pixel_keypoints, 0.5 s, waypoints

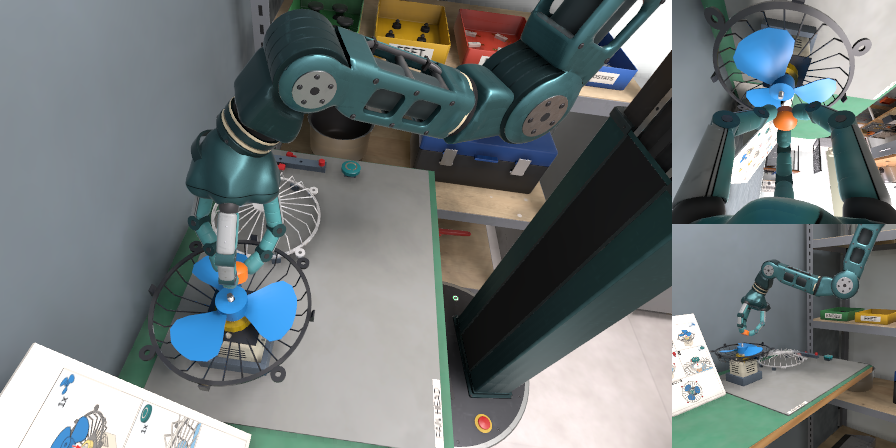R -120 49 446, -14 90 42, 89 29 -34, 23, tips 0 -18 152, 17 10 152, -18 11 152. Base. Camera 578, 8 -63 -77

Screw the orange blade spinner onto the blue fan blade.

R373483361379585459404585499t500510496i488494494m513493494 B500500500
